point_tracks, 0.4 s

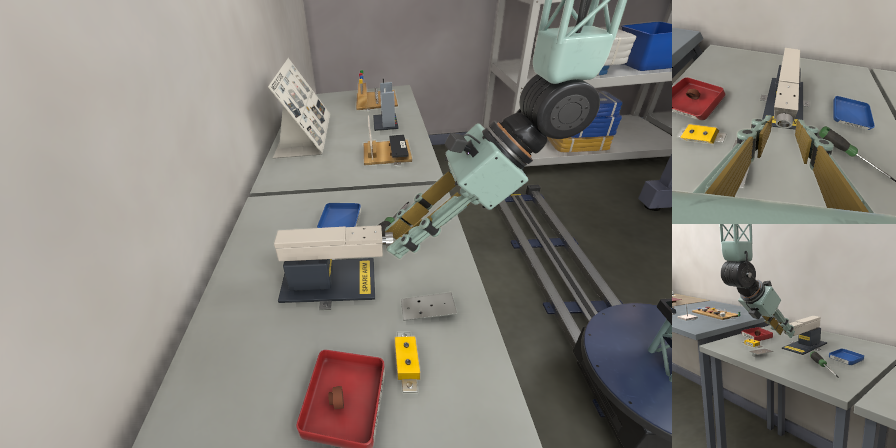R 126 25 727, -62 61 49, 6 -59 81, 48. Camera 570, -11 -80 -58
0: (445.9, 195.9, 0.668)
1: (400.7, 246.6, 0.700)
2: (397.9, 225.4, 0.755)

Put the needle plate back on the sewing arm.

0: (471.2, 197.4, 0.649)
1: (428.2, 255.3, 0.681)
2: (421.9, 223.6, 0.752)
